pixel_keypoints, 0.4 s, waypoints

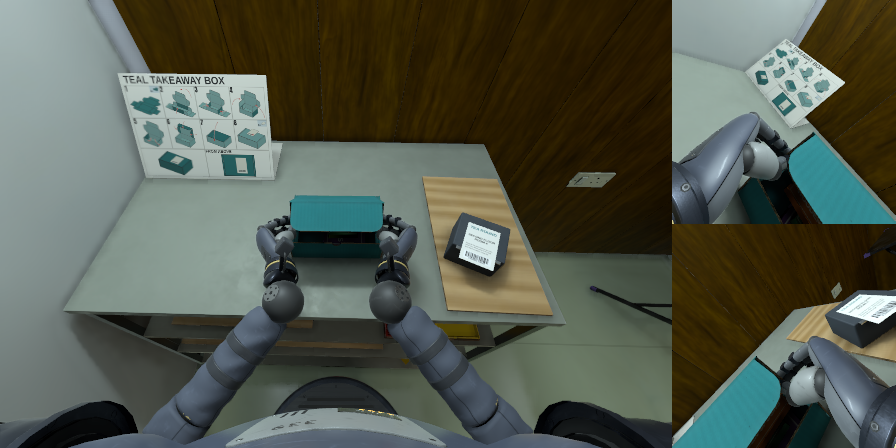R 109 -8 647, -40 -49 77, 90 -35 25, 0, tips 15 40 123, 18 55 126, 4 54 126, -12 49 120, -27 49 109. L -106 -8 649, 40 -50 77, 90 35 -25, 0, tips 16 -40 124, 17 -54 126, 4 -53 125, -12 -46 120, -27 -49 109. Base. Head 0 54. Camera 1437, 0 -59 -81

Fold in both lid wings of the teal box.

R575535505538497503548492506t504523489i501484493m500492496r500501500l500500500 L425535503460497502451491505t500503500i500496500m500497500r500496500l500497500 B500500500
